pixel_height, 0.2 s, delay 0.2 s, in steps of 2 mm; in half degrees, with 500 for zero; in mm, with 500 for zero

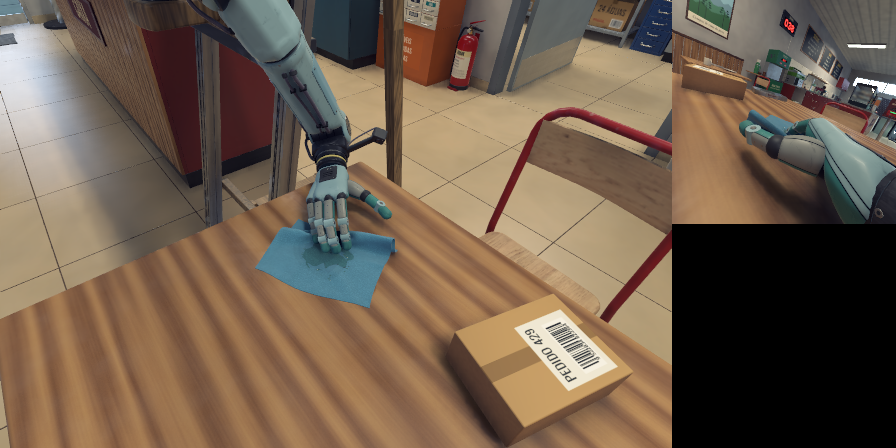R 30 484 504, 25 80 -55, -24 -50 -83, 41, tips 92 48 93, 21 98 125, 5 109 125, -12 112 120, -28 99 105. Camera 1213, 1 67 74, 100 -1 0

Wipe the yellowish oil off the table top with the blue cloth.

R327251363502501499497t500501500i500498500m499497501r499497501l500500501
